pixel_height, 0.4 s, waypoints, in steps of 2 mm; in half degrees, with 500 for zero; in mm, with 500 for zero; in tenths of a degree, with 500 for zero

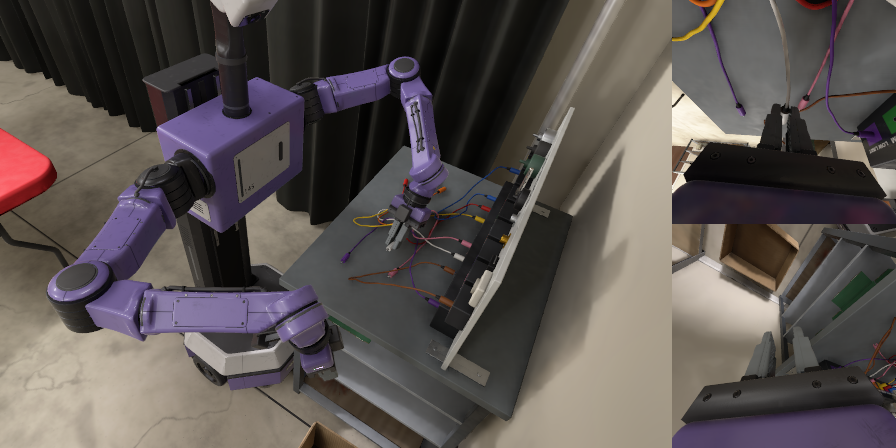R 46 743 345, 29 96 6, -20 0 98, 27. L 223 803 721, -28 90 -32, 74 -1 -67, 12. Base. Camera 1674, 6 72 69, 100 -8 0

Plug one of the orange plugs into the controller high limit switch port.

R327364466 L397227463500500500488 B500500500
